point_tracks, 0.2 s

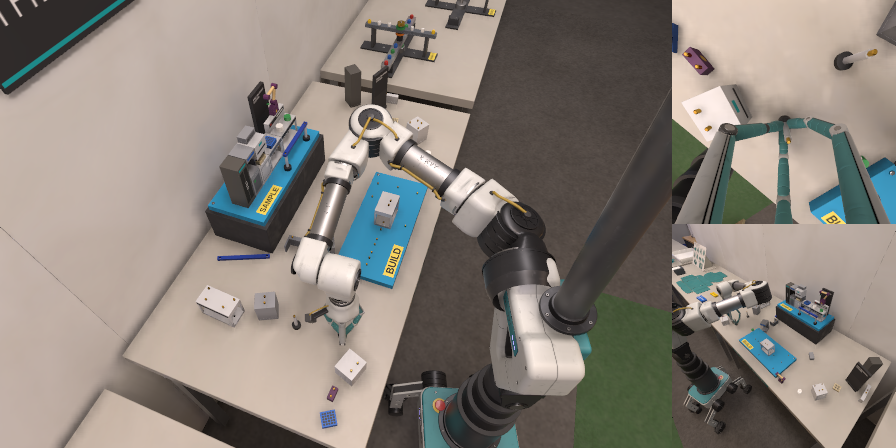R 19 280 1118, 3 60 80, 3 -80 60, 2, tips 0 -6 198, 10 6 199, -5 2 199. Base. Camera 1084, -3 -60 -80
0: (341.6, 310.9, 1.022)
1: (342.4, 335.4, 1.111)
2: (342.6, 327.2, 1.124)
3: (0.000, -0.006, 0.198)
4: (0.010, 0.006, 0.199)
5: (-0.005, 0.002, 0.199)
base: (0.000, 0.000, 0.000)

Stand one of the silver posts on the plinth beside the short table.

0: (341.7, 311.0, 1.021)
1: (342.4, 338.3, 1.106)
2: (342.7, 324.6, 1.128)
3: (0.000, 0.010, 0.192)
4: (-0.014, -0.008, 0.187)
5: (0.016, -0.009, 0.188)
